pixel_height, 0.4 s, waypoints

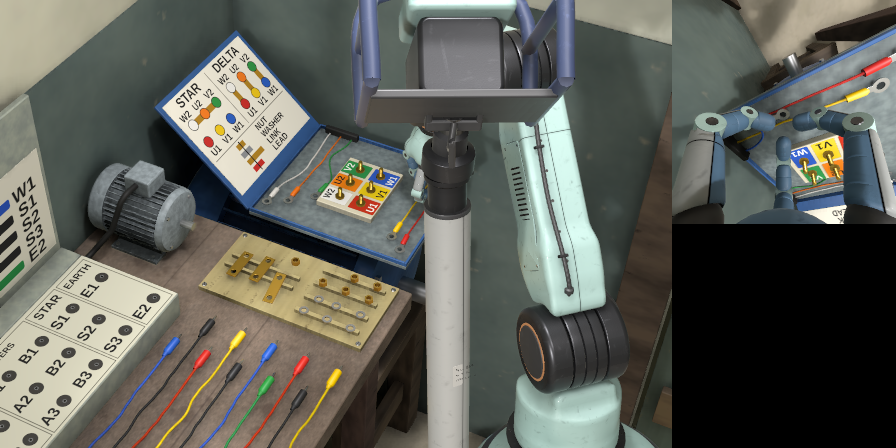R 185 1311 1527, -1 100 5, -100 0 -9, 23, tips 0 -19 133, 17 9 132, -17 9 132. Base. Camera 1344, 1 67 74, 100 -2 0

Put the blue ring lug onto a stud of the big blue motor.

R425200001506508499501t500500500i500500500m500500500
